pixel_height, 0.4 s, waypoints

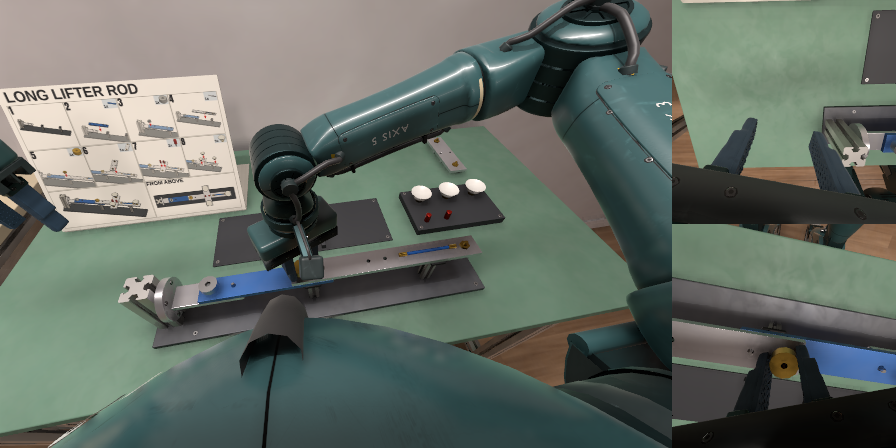R -56 374 219, -1 100 0, -83 -1 -56, 27. L -429 278 241, 0 100 0, 100 0 -7, 57. Base. Head -10 50. Camera 484, 0 77 64, 100 0 0

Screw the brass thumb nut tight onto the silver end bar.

R302266111501514499473 L032219206 B500500500
